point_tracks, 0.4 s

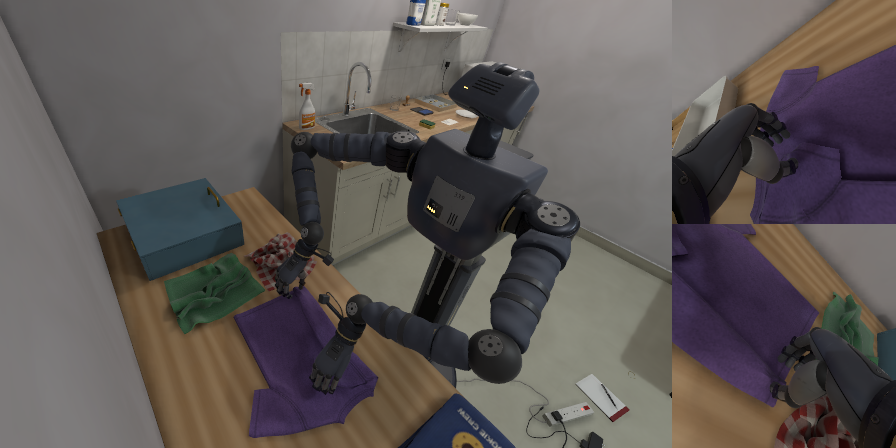R -140 226 1081, 2 72 69, -76 46 -46, 32, tips 15 23 124, 21 70 125, 4 70 125, -12 70 122, -27 73 109. L -31 407 857, -8 78 62, 61 -45 65, 32, tips 15 -24 124, 21 -70 125, 4 -70 126, -13 -71 122, -28 -73 109. Base. Camera 1690, 9 -78 -62
0: (289.7, 267.4, 0.998)
1: (300.0, 285.3, 1.093)
2: (287.5, 293.8, 1.069)
3: (0.015, 0.023, 0.124)
4: (0.021, 0.070, 0.125)
5: (0.004, 0.070, 0.125)
6: (-0.012, 0.070, 0.122)
7: (-0.027, 0.073, 0.109)
10: (326.5, 349.9, 0.783)
11: (329.4, 366.5, 0.874)
12: (317.4, 381.1, 0.840)
13: (0.015, -0.024, 0.124)
14: (0.021, -0.070, 0.125)
15: (0.004, -0.070, 0.126)
16: (-0.013, -0.071, 0.122)
17: (-0.028, -0.073, 0.109)
base: (0.000, 0.000, 0.000)

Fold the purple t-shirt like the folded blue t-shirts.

0: (286.6, 263.0, 0.977)
1: (297.4, 281.7, 1.072)
2: (284.6, 290.2, 1.048)
4: (0.021, 0.071, 0.125)
7: (-0.028, 0.072, 0.110)
10: (323.9, 346.8, 0.761)
11: (327.2, 364.1, 0.852)
12: (314.6, 379.1, 0.819)
